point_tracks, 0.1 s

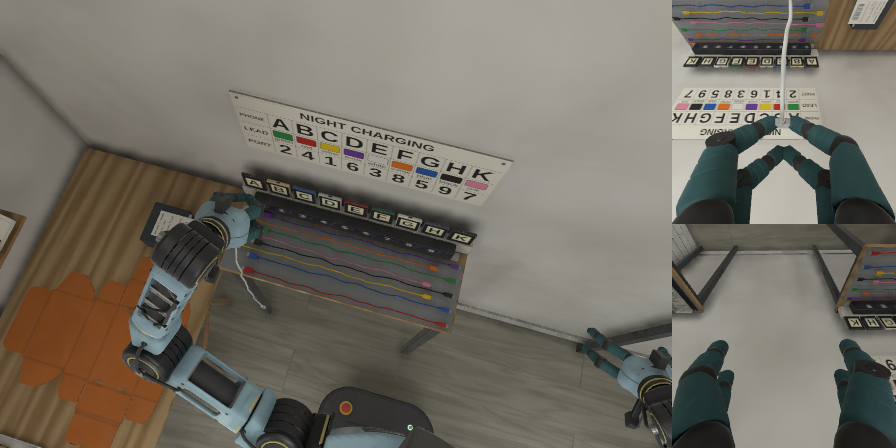R 556 244 970, 16 -24 96, -96 -26 9, 112, tips 19 -66 131, 19 66 131, -19 66 131, -19 -66 131. L -161 -27 876, 18 -31 93, -96 -27 9, 9, tips 19 12 130, 19 -14 130, -19 -5 130, -19 5 130. Base. Camera 2227, 0 -33 -94
0: (651.2, 384.1, 0.855)
1: (658.7, 359.7, 0.963)
2: (589.2, 340.3, 0.976)
3: (0.019, -0.066, 0.131)
4: (0.019, 0.066, 0.131)
5: (-0.019, 0.066, 0.131)
6: (-0.019, -0.066, 0.131)
10: (215.2, 229.9, 0.764)
11: (234.7, 205.1, 0.877)
12: (250.6, 209.5, 0.874)
13: (0.019, 0.012, 0.130)
14: (0.019, -0.014, 0.130)
15: (-0.019, -0.005, 0.130)
16: (-0.019, 0.005, 0.130)
base: (0.000, 0.000, 0.000)

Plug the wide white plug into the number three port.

0: (651.0, 383.7, 0.855)
1: (658.4, 359.3, 0.964)
2: (588.9, 340.0, 0.976)
10: (236.4, 240.8, 0.812)
11: (253.8, 222.1, 0.928)
12: (264.1, 224.9, 0.926)
13: (0.019, -0.010, 0.119)
14: (0.019, 0.022, 0.106)
15: (-0.019, 0.027, 0.106)
16: (-0.019, -0.026, 0.106)
